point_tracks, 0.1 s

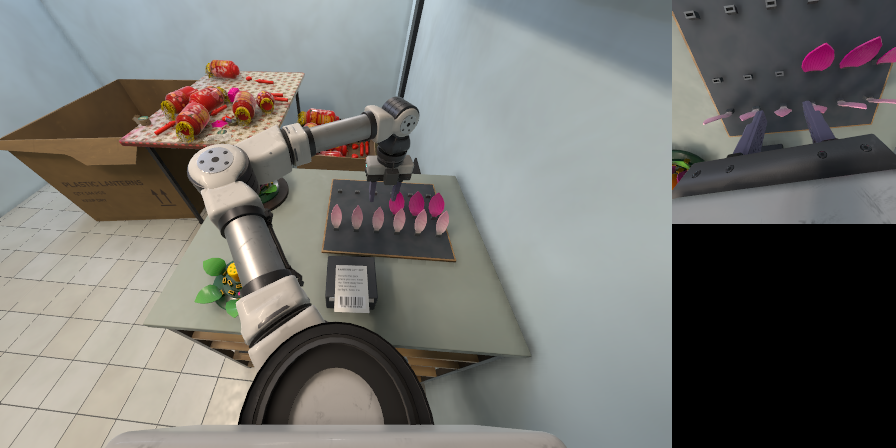R 134 -79 642, 1 65 76, 100 -4 2, 52. Base. Head 0 50. Camera 568, 0 -64 -77
0: (389.0, 159.1, 0.551)
1: (369.2, 195.9, 0.641)
2: (394.2, 195.1, 0.642)
base: (0.000, 0.000, 0.000)
head: (0.000, 0.874)

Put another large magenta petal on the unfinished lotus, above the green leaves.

0: (403.0, 154.7, 0.579)
1: (382.3, 189.5, 0.672)
2: (406.5, 189.9, 0.669)
